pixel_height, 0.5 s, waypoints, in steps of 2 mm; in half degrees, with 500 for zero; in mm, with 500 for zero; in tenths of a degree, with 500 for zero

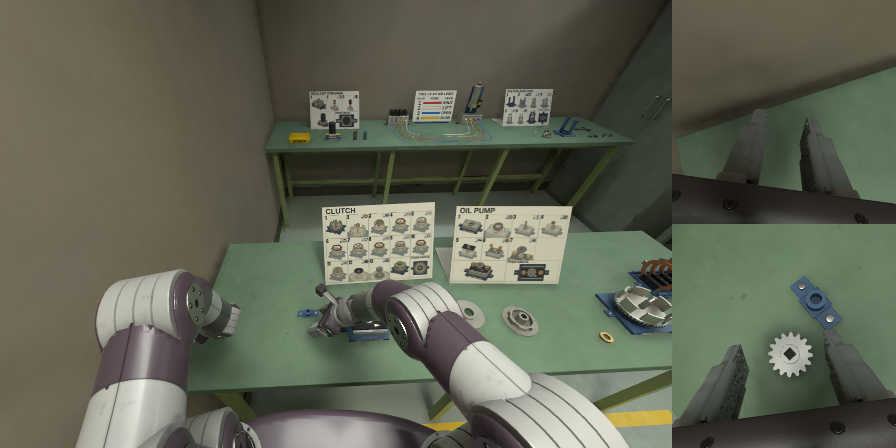R -55 746 389, -53 81 25, 43 0 90, 68. L -389 679 348, -63 70 32, 45 0 89, 32. Base. Camera 1667, 0 66 75, 100 0 0

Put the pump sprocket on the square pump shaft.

R317322456503499506500 L197323494500500500500 B500500500
